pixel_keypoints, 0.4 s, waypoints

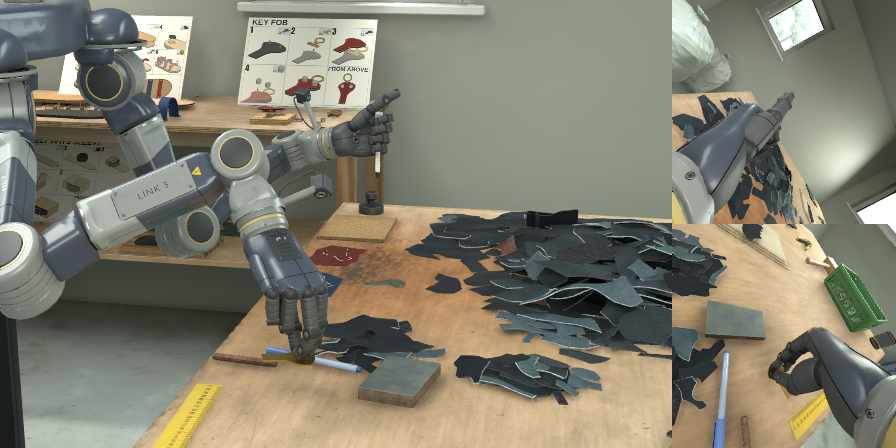R -43 145 1312, 0 97 26, 55 22 -81, 2, tips 16 38 124, 24 54 125, 7 56 125, -10 43 56, -22 42 51. L 98 -189 1997, 42 -4 -91, -89 18 -42, 0, tips 66 -94 80, 23 -47 59, 5 -44 53, -12 -42 47, -29 -42 45. Base. Camera 532, 0 -97 -25

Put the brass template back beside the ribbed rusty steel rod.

R463557504459695502467702505t501515495i498492497m499491496r500499500l501500501 L524358500547347500557345500t498499500i500499498m500498500r500498499l500499500 B500500500
